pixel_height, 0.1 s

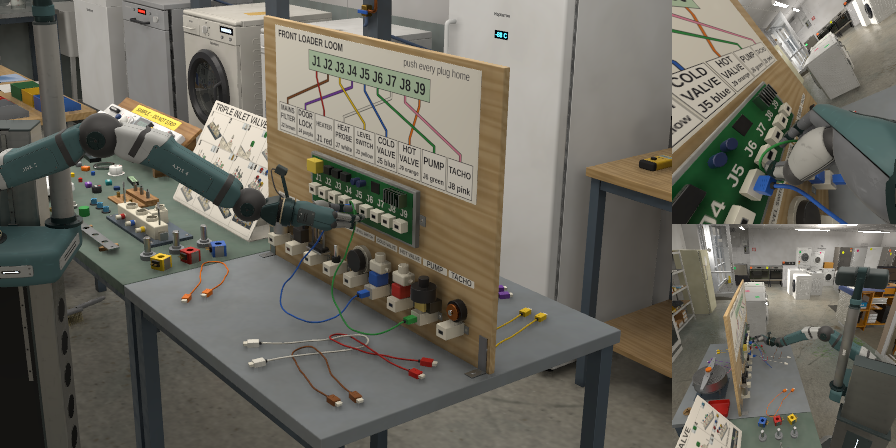R 36 740 2185, 80 16 57, 56 11 -82, 16, tips 18 25 124, 15 69 125, 6 44 74. Base. Camera 995, 0 33 94, 100 1 0

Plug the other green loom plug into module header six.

R351212256500500500522t498478501i500500500m500499500
